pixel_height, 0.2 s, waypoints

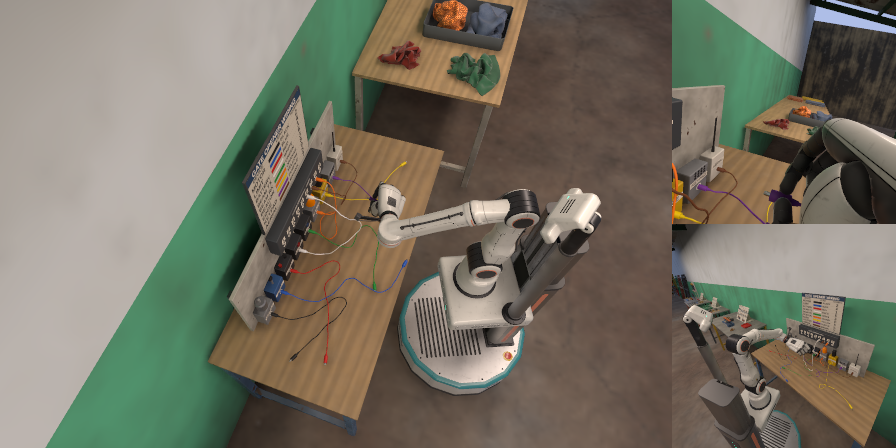R 65 1539 990, -30 84 46, 38 -34 86, 0, tips 24 52 155, 26 80 157, 10 64 90, -15 61 80, -31 59 72. Base. Camera 1819, -5 87 50, 100 5 0

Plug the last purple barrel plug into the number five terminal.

R358207277498491500501t501512495i502489495m500500500r500500499l501500501 B500500500
